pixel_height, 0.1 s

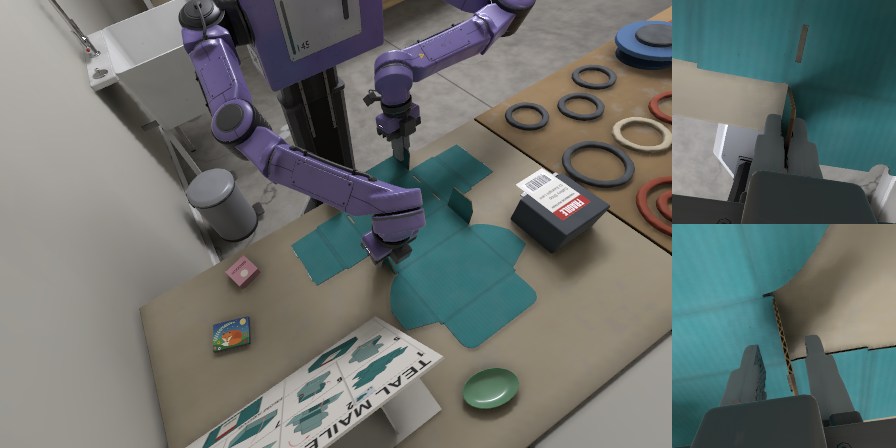R 9 611 317, -10 98 16, -85 -1 -53, 34. L 76 612 607, 8 99 -13, -85 0 -53, 7. Base. Camera 653, -13 83 55, 99 15 0

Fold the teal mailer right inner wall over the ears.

R384255035500500500500 L401152041500500500494
